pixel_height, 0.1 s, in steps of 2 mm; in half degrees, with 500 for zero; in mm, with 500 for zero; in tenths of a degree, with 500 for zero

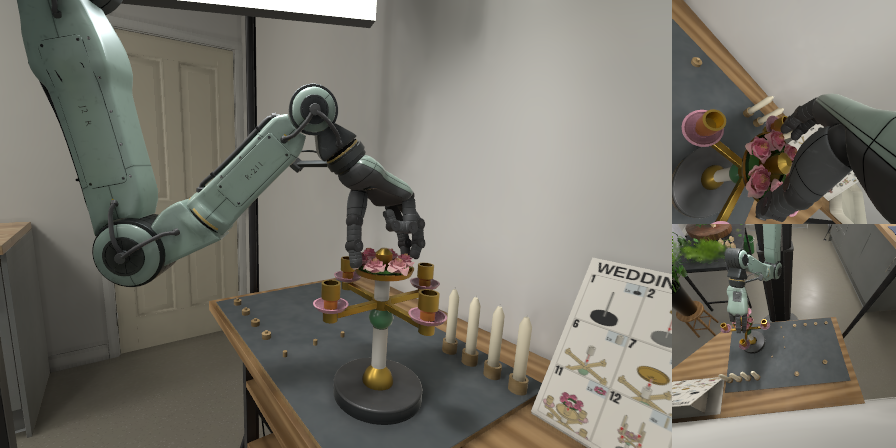R 88 152 580, 14 97 -22, 84 0 54, 101, tips 19 -5 149, 31 115 150, 8 116 149, -13 49 78. Base. Camera 1277, 0 18 98, 100 -3 0

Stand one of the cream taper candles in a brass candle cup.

R386243570500500500499t500500500i500500500m500500500r500500501 B500500500
